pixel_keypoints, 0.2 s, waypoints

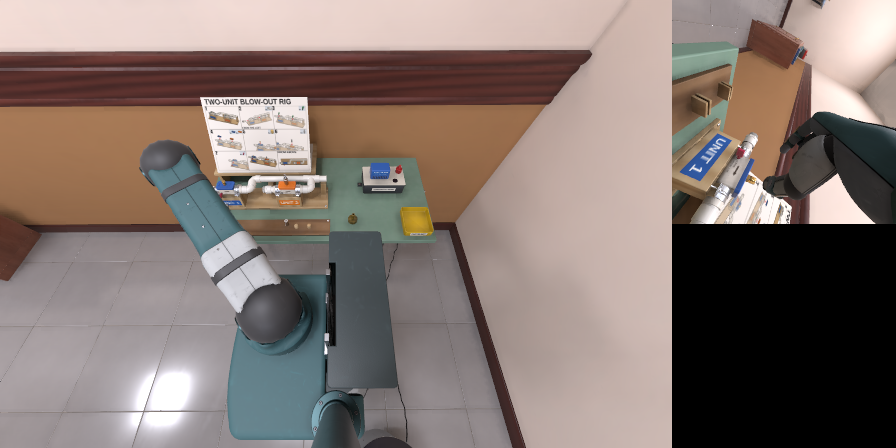R -451 -68 930, -5 -70 71, -99 -6 -12, 26, tips 15 18 124, 15 75 126, 7 44 74. Base. Head -90 58. Camera 912, 0 -53 -85

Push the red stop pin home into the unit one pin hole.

R373505479387472480378471481t500500500i500500500m500500500 B500500500
